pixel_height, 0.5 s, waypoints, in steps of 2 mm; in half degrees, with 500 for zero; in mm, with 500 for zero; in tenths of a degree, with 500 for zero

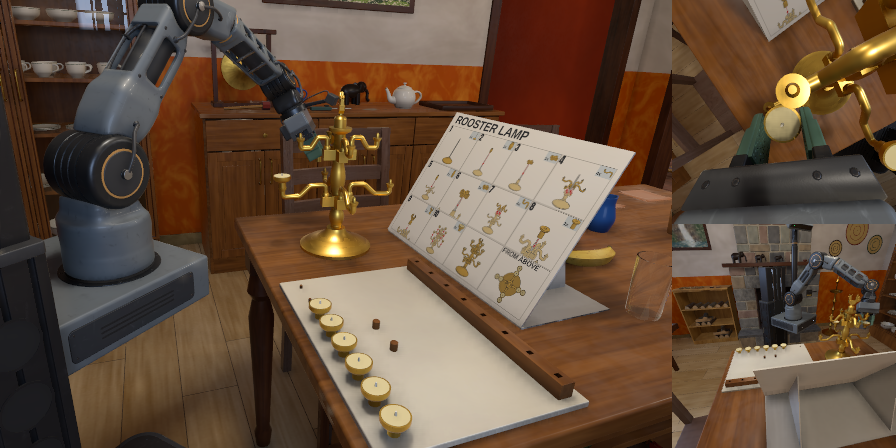R -41 244 1168, 50 86 -4, -4 -3 -100, 38. Base. Camera 1211, 1 35 94, 100 -4 0

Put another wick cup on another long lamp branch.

R322154478500497500462 B500500500
